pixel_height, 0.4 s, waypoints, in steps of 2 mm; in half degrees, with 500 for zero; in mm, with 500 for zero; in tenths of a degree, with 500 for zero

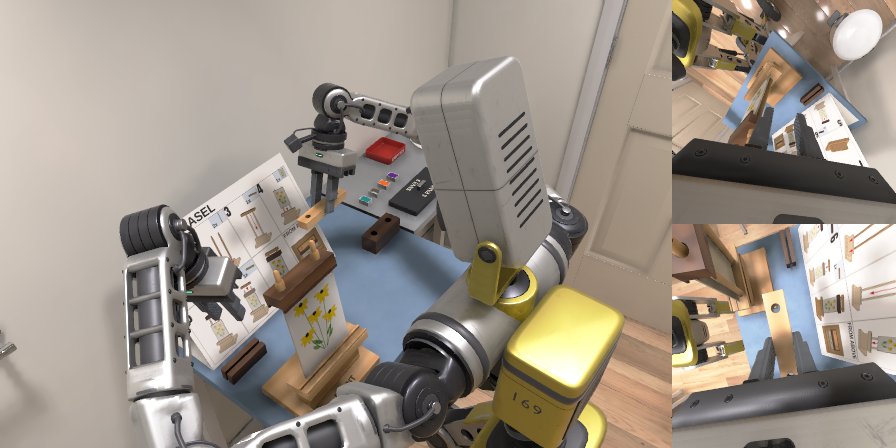R -62 646 846, -14 94 -31, -79 8 61, 25. L -199 601 530, 23 95 22, -96 18 22, 30. Base. Camera 1722, -3 64 77, 100 5 0

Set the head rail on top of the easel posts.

R293218577495501494476 L226311560
